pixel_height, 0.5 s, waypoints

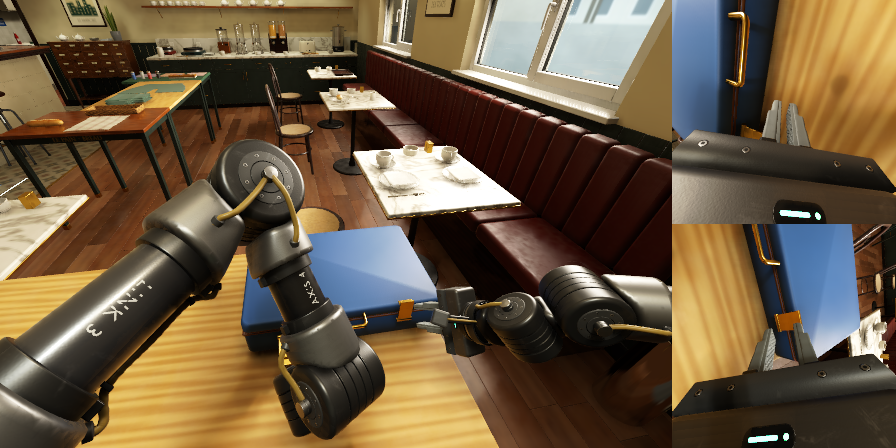R 180 504 371, -43 68 59, -11 -69 72, 27. L -17 563 297, 9 80 59, 12 58 -81, 9. Base. Head 4 36. Camera 637, 0 59 81, 100 0 0

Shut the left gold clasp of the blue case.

R436310164490502494516 L305375055497499501497 B500500500 E500501
